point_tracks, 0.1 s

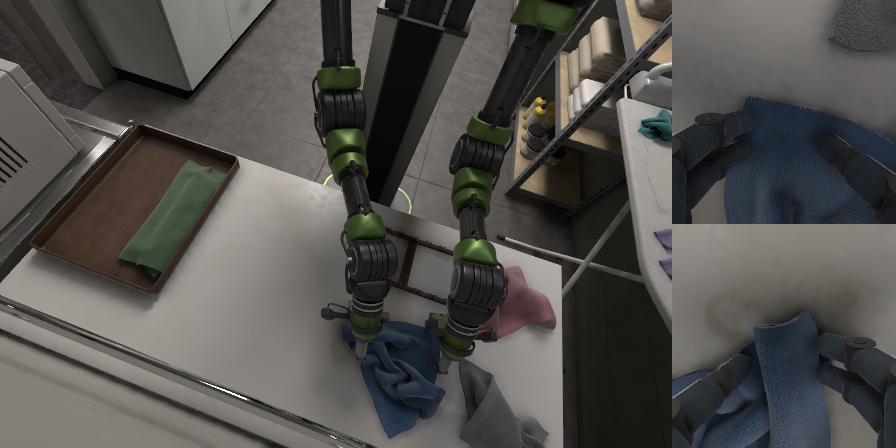R 45 247 735, -9 55 83, -1 -83 56, 44, tips 0 -31 146, 12 30 146, -12 30 146. L 221 274 743, -9 47 88, -10 87 -48, 41, tips 0 30 145, 12 -29 146, -12 -28 146. Base. Camera 1628, 9 -48 -87
0: (363.9, 315.9, 0.636)
1: (355.8, 347.7, 0.717)
2: (354.4, 318.9, 0.753)
3: (0.000, -0.031, 0.146)
4: (0.012, 0.030, 0.146)
5: (-0.012, 0.030, 0.146)
10: (454.2, 334.5, 0.637)
11: (433.0, 358.1, 0.728)
12: (431.9, 329.7, 0.757)
13: (0.000, 0.030, 0.145)
14: (0.012, -0.029, 0.146)
15: (-0.012, -0.028, 0.146)
base: (0.000, 0.000, 0.000)

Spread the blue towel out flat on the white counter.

0: (364.2, 317.1, 0.634)
1: (355.8, 345.9, 0.719)
2: (354.6, 321.0, 0.749)
3: (0.000, -0.026, 0.145)
4: (0.012, 0.027, 0.146)
5: (-0.012, 0.026, 0.146)
10: (453.9, 334.7, 0.638)
11: (432.7, 356.2, 0.731)
12: (431.7, 331.5, 0.756)
13: (0.000, 0.026, 0.145)
14: (0.012, -0.025, 0.146)
15: (-0.012, -0.025, 0.146)
